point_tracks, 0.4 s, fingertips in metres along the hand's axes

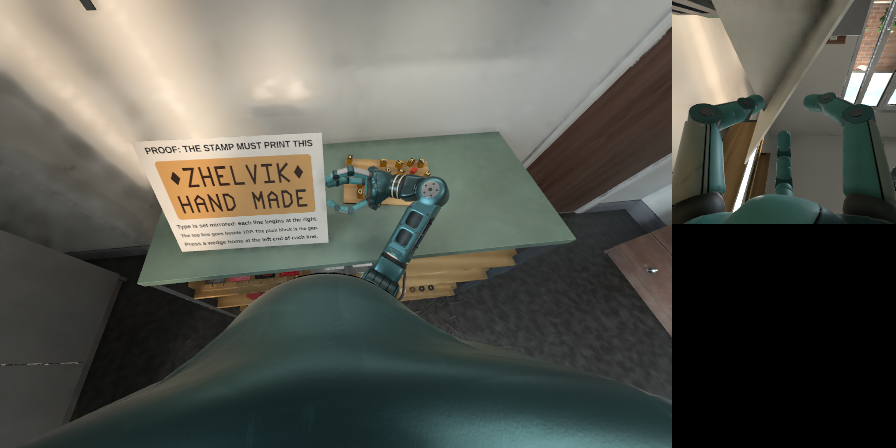R -11 -90 572, -100 7 -4, 7 49 -87, 52, tips 0 -34 152, 30 17 152, -30 17 152. Base. Camera 599, 0 -51 -86
0: (377.3, 184.7, 0.576)
1: (330.1, 183.0, 0.603)
2: (331.6, 193.0, 0.540)
3 thumb: (0.000, -0.034, 0.152)
4 index: (0.030, 0.017, 0.152)
5 middle: (-0.030, 0.017, 0.152)
base: (0.000, 0.000, 0.000)

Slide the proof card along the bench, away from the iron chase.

0: (367.2, 185.3, 0.575)
1: (320.4, 183.8, 0.600)
2: (320.7, 193.3, 0.541)
3 thumb: (0.000, -0.031, 0.152)
4 index: (0.027, 0.016, 0.152)
5 middle: (-0.027, 0.016, 0.152)
